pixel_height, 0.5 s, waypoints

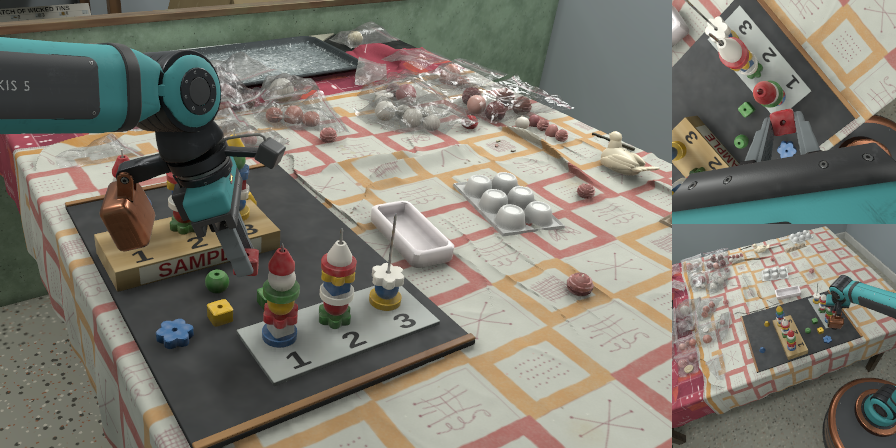R -83 475 694, 34 94 2, 6 0 -100, 29. Camera 636, 3 52 85, 100 -7 0

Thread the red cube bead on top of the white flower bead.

R305209206500546500491
